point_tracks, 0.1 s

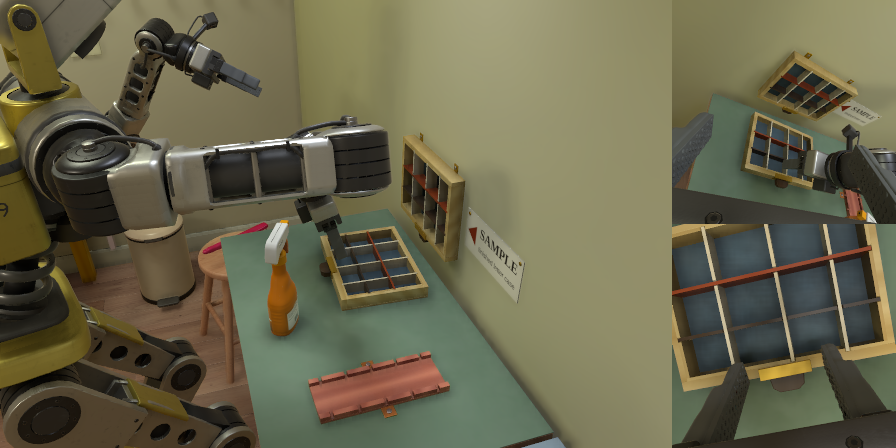R 1 36 1058, 31 78 55, 22 50 -84, 60. L -164 -274 1090, 90 41 14, 10 12 -99, 110. Base. Camera 666, -3 -85 -52
0: (315.1, 191.6, 0.992)
1: (331.4, 231.0, 1.091)
2: (340.4, 252.9, 1.024)
10: (196.7, 58.3, 1.073)
11: (251.3, 81.2, 1.025)
12: (254.4, 89.8, 1.154)
base: (0.000, 0.000, 0.000)

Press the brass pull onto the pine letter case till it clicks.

0: (307.7, 186.2, 0.983)
1: (332.6, 222.7, 1.081)
2: (341.8, 244.3, 1.015)
10: (196.8, 58.6, 1.073)
11: (251.5, 81.5, 1.026)
12: (254.5, 90.0, 1.154)
